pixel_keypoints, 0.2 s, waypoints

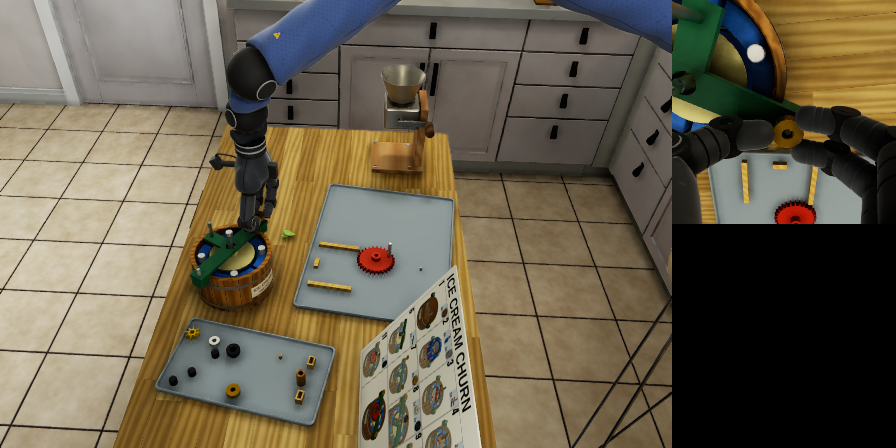R -165 -9 1245, -1 74 67, 21 -65 73, 14, tips 0 -19 157, 15 18 160, -15 17 159. Base. Camera 947, 1 -74 -67

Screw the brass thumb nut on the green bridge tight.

R417425500419496505425488495t500505498i500495498m500496498 B500500500
